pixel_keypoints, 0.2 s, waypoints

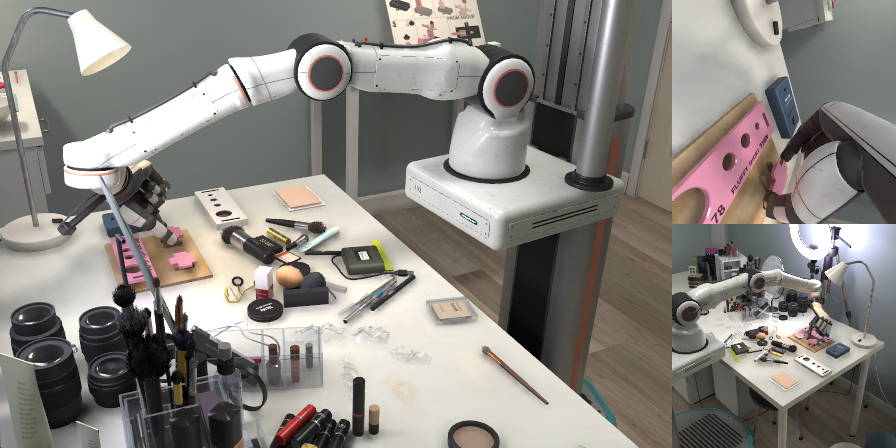R -345 14 1442, 54 58 62, -49 -38 78, 31, tips 21 31 176, 21 105 178, 9 62 94, -14 58 84, -30 58 76. Base. Camera 1423, 0 -90 -44

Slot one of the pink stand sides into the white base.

R286451499332510503326500495t500506499i501494499m500501499r499502499l501500500 B500500500
